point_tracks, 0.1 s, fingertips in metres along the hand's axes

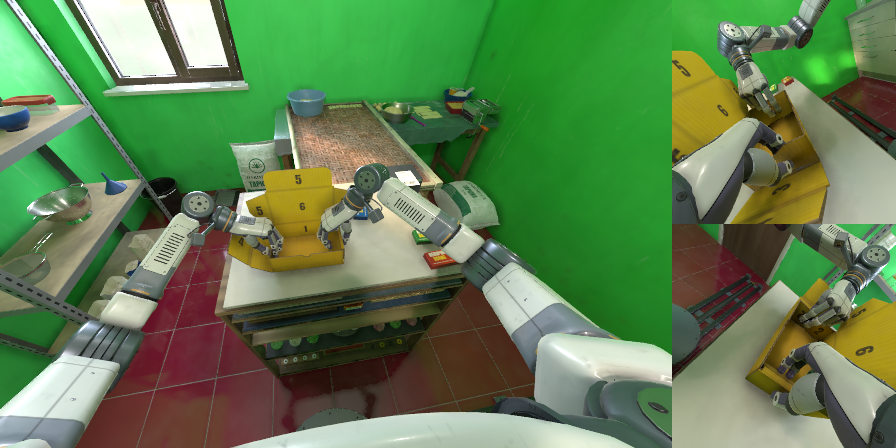R 7 53 668, 10 68 72, -98 19 -4, 28, tips 16 32 126, 23 73 125, 4 75 127, -10 40 66, -22 39 60. L -185 83 655, 30 74 60, -94 33 6, 0, tips 16 -42 124, 25 -54 126, 7 -56 126, -10 -43 56, -22 -42 51. Base. Head -9 46. Camera 573, 0 -70 -72
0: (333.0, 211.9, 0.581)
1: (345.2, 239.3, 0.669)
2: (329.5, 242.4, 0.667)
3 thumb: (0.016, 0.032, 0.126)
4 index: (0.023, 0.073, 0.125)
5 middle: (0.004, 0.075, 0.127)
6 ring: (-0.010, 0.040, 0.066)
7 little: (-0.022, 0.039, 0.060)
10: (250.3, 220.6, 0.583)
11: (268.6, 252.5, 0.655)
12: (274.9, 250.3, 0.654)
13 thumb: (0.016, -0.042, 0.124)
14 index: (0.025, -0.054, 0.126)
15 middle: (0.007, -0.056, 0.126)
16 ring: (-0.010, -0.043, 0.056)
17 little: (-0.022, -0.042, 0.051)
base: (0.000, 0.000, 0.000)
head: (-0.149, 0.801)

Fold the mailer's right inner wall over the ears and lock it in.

0: (332.7, 212.0, 0.583)
1: (342.0, 239.9, 0.670)
2: (332.3, 241.8, 0.669)
3 thumb: (0.017, 0.049, 0.121)
4 index: (0.023, 0.069, 0.125)
5 middle: (0.003, 0.073, 0.127)
7 little: (-0.021, 0.039, 0.060)
10: (251.7, 223.3, 0.592)
11: (269.2, 255.3, 0.662)
12: (275.5, 253.1, 0.661)
13 thumb: (0.016, -0.056, 0.119)
14 index: (0.022, -0.043, 0.122)
15 middle: (0.006, -0.048, 0.122)
16 ring: (-0.010, -0.043, 0.055)
head: (-0.146, 0.801)
